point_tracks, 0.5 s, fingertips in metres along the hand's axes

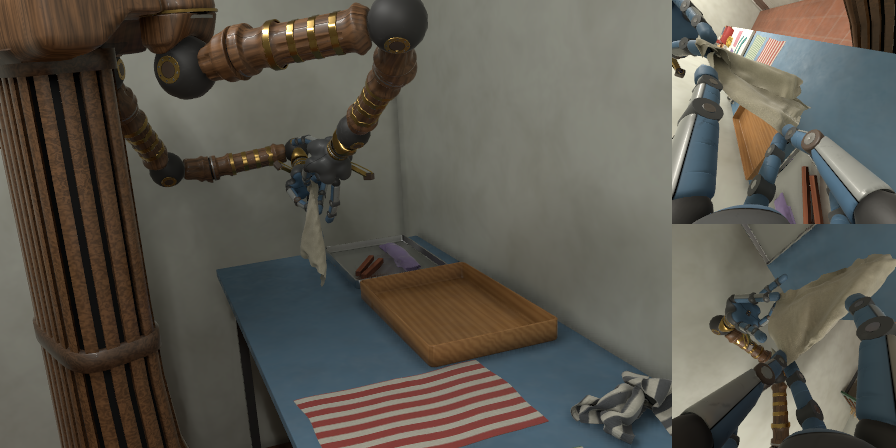R -63 -119 1858, -37 35 86, -84 27 -47, 0, tips 0 -6 182, 116 0 177, -1 12 184, -116 0 177. L -61 -44 2042, 23 69 -68, -97 24 -9, 0, tips 0 10 182, 123 0 175, 0 -7 182, -116 0 177. Base. Camera 725, -8 -96 -26
0: (327.7, 159.9, 1.754)
1: (314.8, 178.0, 1.863)
2: (308.5, 179.8, 1.853)
3 thumb: (0.000, -0.006, 0.182)
4 index: (0.116, 0.000, 0.177)
5 middle: (-0.001, 0.012, 0.184)
6 ring: (-0.116, 0.000, 0.177)
10: (306.0, 181.9, 2.123)
11: (311.1, 209.1, 2.041)
12: (317.6, 207.5, 2.042)
13 thumb: (0.000, 0.010, 0.182)
14 index: (0.123, 0.000, 0.175)
15 middle: (0.000, -0.007, 0.182)
16 ring: (-0.116, 0.000, 0.177)
base: (0.000, 0.000, 0.000)

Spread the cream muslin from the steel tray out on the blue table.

0: (328.3, 157.7, 1.767)
1: (314.1, 178.3, 1.871)
2: (308.6, 181.0, 1.860)
3 thumb: (0.000, 0.017, 0.169)
4 index: (0.116, 0.000, 0.176)
5 middle: (0.000, -0.022, 0.163)
10: (302.7, 176.9, 2.131)
11: (308.2, 205.1, 2.053)
12: (314.8, 203.3, 2.054)
13 thumb: (0.000, -0.015, 0.167)
14 index: (0.130, 0.000, 0.170)
15 middle: (0.000, 0.024, 0.163)
16 ring: (-0.116, 0.000, 0.176)
